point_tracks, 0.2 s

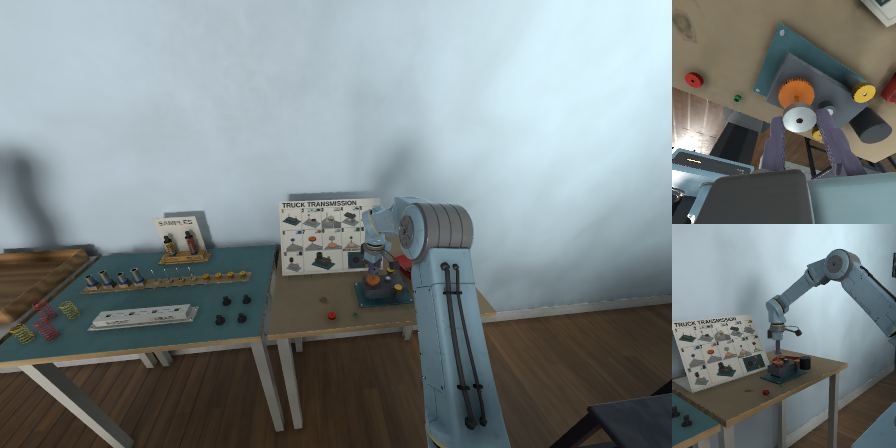R 123 158 832, 0 86 50, 68 -37 63, 33. Camera 1489, 0 -86 -51
0: (373.8, 240.2, 0.772)
1: (366.3, 273.0, 0.816)
2: (375.3, 265.5, 0.849)

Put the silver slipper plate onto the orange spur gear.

0: (373.8, 240.4, 0.772)
1: (369.0, 270.8, 0.826)
2: (372.6, 267.9, 0.839)
